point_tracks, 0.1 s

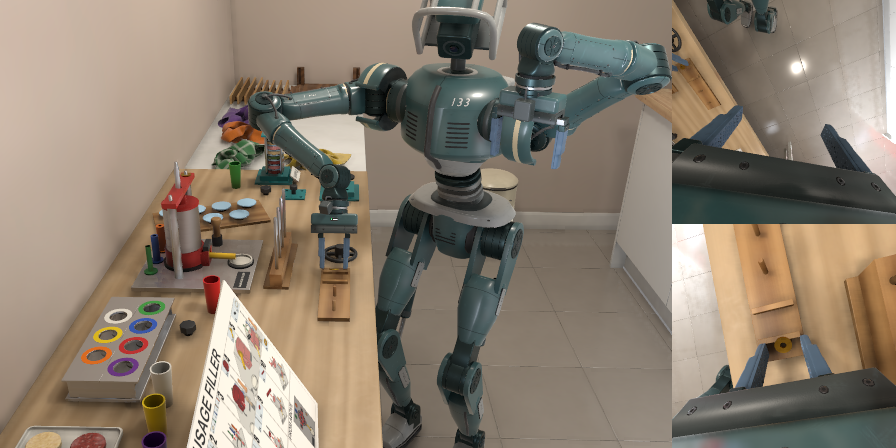R -5 96 1639, -1 100 -1, -100 -1 2, 45. L 356 -130 1283, -1 90 43, 80 26 -53, 110. Base. Camera 826, 1 -90 -43
0: (333.5, 212.9, 1.640)
1: (346.3, 262.8, 1.639)
2: (319.3, 262.4, 1.640)
10: (532.2, 91.3, 1.231)
11: (557.5, 161.3, 1.249)
12: (491.9, 146.8, 1.318)
base: (0.000, 0.000, 0.000)

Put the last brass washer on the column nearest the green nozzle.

0: (333.8, 213.5, 1.641)
1: (346.6, 263.4, 1.640)
2: (319.7, 263.0, 1.641)
10: (532.2, 91.4, 1.231)
11: (557.4, 161.4, 1.249)
12: (491.9, 146.9, 1.318)
